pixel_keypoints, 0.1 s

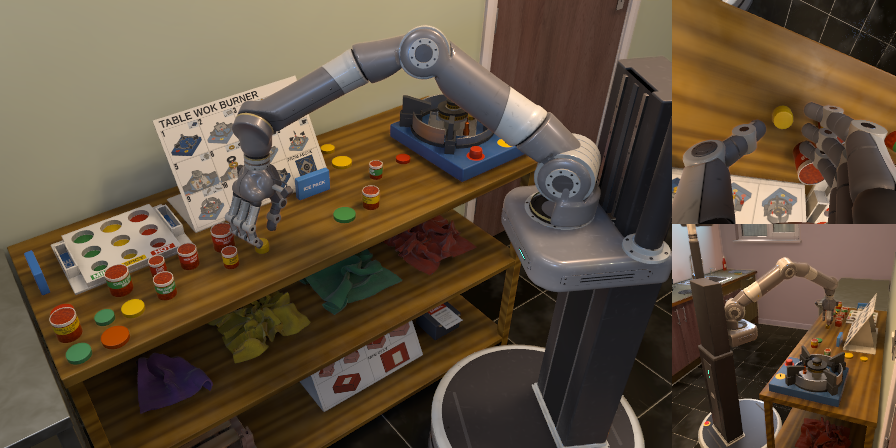R -184 12 1570, -2 84 54, -66 40 -64, 49, tips 0 -37 176, 30 35 178, 0 35 178, -30 35 178. Base. Camera 1010, -4 -80 -60

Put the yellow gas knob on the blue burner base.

R423448505436503506413520504t500500500i500500500m500500500r500500500 B500500500
